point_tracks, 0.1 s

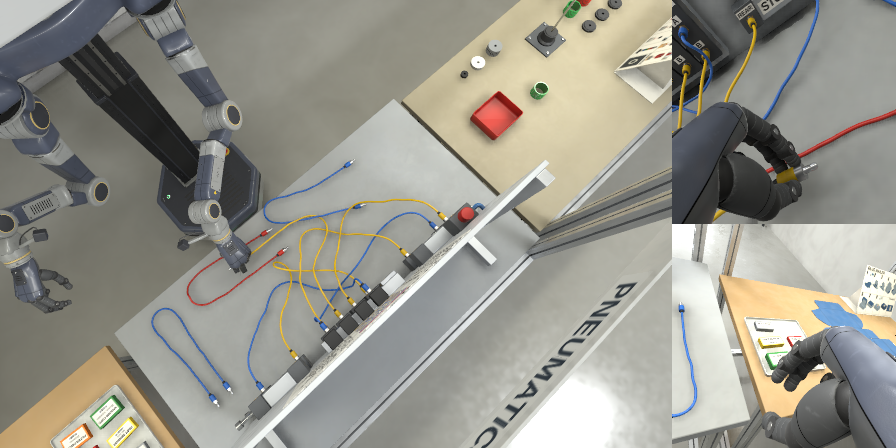R -718 187 1057, 28 40 87, 8 90 -44, 28, tips 15 25 124, 24 68 125, 6 68 125, -10 40 66, -21 39 60. L -320 129 1275, -8 34 94, -65 -73 21, 9, tips 14 -34 125, 24 -57 126, 7 -58 125, -10 -40 60, -21 -40 54. Base. Camera 2173, 0 -24 -97
0: (21.0, 281.0, 0.953)
1: (66.6, 284.9, 1.068)
2: (62.6, 302.4, 1.047)
3: (0.015, 0.025, 0.124)
4: (0.024, 0.068, 0.125)
5: (0.006, 0.068, 0.125)
6: (-0.010, 0.040, 0.066)
7: (-0.021, 0.039, 0.060)
10: (228.8, 253.2, 1.163)
11: (232.4, 260.0, 1.278)
12: (237.8, 266.7, 1.272)
13: (0.014, -0.034, 0.125)
14: (0.024, -0.057, 0.126)
15: (0.007, -0.058, 0.125)
16: (-0.010, -0.040, 0.060)
17: (-0.021, -0.040, 0.054)
base: (0.000, 0.000, 0.000)

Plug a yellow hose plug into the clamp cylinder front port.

0: (21.1, 280.8, 0.953)
1: (66.6, 284.7, 1.068)
2: (62.6, 302.3, 1.047)
4: (0.023, 0.069, 0.125)
10: (228.3, 252.5, 1.161)
11: (232.7, 260.4, 1.275)
12: (236.5, 265.1, 1.271)
13: (0.018, -0.061, 0.113)
14: (0.021, -0.042, 0.120)
15: (0.005, -0.047, 0.120)
16: (-0.010, -0.041, 0.057)
17: (-0.021, -0.040, 0.052)
